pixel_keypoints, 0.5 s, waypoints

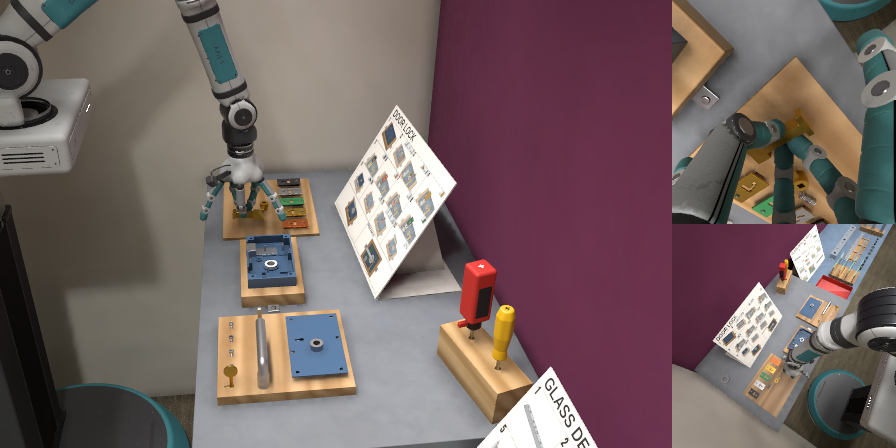R -219 -33 1678, -2 85 52, -1 -52 85, 6, tips 0 -12 146, 91 -30 144, 6 9 147, -6 9 146, -93 -30 144. Base. Camera 1713, 2 -86 -51

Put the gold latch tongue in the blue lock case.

R407403467407475472412470467t500517490i498500501m492486491r509488491l504501502 B500500500
